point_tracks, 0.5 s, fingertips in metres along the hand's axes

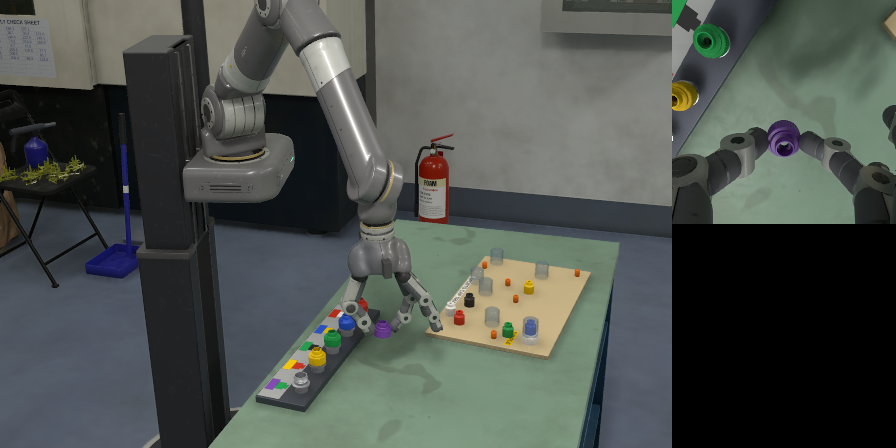R 85 182 1670, 6 92 38, 98 -14 17, 26, tips 0 -25 175, 30 96 176, 0 24 178, -30 95 176. Base. Camera 1718, -3 -93 -37
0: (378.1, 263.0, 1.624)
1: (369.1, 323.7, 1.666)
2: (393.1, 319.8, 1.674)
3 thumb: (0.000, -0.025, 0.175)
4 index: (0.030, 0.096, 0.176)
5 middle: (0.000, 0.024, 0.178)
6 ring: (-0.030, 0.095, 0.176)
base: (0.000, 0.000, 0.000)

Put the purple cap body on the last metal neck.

0: (303.5, 281.9, 1.566)
1: (302.2, 345.0, 1.605)
2: (315.7, 338.5, 1.622)
3 thumb: (0.000, -0.012, 0.170)
5 middle: (0.000, 0.003, 0.170)
6 ring: (-0.030, 0.094, 0.176)
